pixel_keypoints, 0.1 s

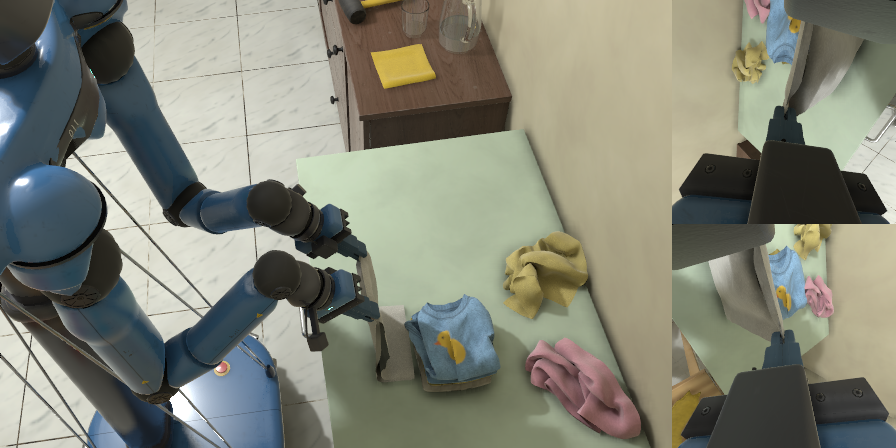R 59 153 1241, 68 33 66, 72 -47 -51, 4. L 41 50 1318, 68 38 63, -72 50 48, 2. Base. Camera 2172, -5 -58 -81

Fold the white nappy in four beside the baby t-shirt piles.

R475613514516644513524638516 L466514512506553512512548515 B500500500
